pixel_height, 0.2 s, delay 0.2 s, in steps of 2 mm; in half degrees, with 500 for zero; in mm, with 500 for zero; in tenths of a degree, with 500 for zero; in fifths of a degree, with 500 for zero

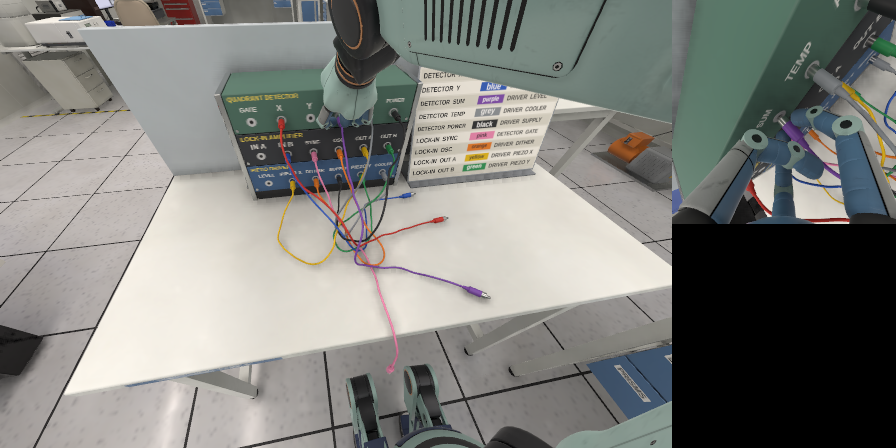R 9 199 470, -12 72 68, 13 70 -71, 26, tips 0 28 102, 15 9 144, -15 8 144. Base. Head -9 49. Camera 1276, 0 75 66, 100 0 0

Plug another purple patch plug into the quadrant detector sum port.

R340116538495501499499t500500500i500500503m500500501 B500500500 E499500
